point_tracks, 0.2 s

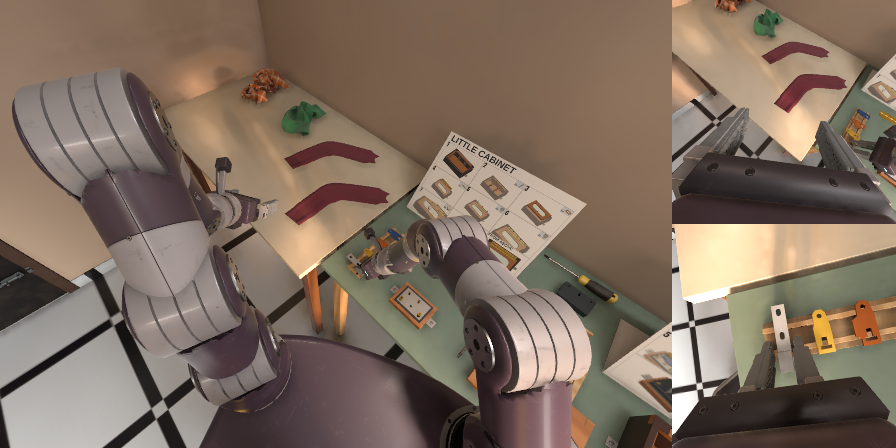R 86 133 929, -32 22 92, 76 -52 39, 28. L -201 -57 723, 17 -20 96, 96 25 -12, 94. Base. Camera 860, 0 -59 -81
0: (379.9, 261.6, 0.818)
1: (356.9, 269.7, 0.920)
2: (367.9, 260.9, 0.938)
10: (227.2, 206.9, 0.607)
11: (274.7, 205.2, 0.716)
12: (231.5, 194.0, 0.730)
base: (0.000, 0.000, 0.000)

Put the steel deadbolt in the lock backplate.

0: (379.6, 261.7, 0.819)
1: (356.6, 269.8, 0.921)
2: (367.7, 261.0, 0.939)
10: (227.2, 207.0, 0.607)
11: (274.6, 205.3, 0.716)
12: (231.4, 194.0, 0.730)
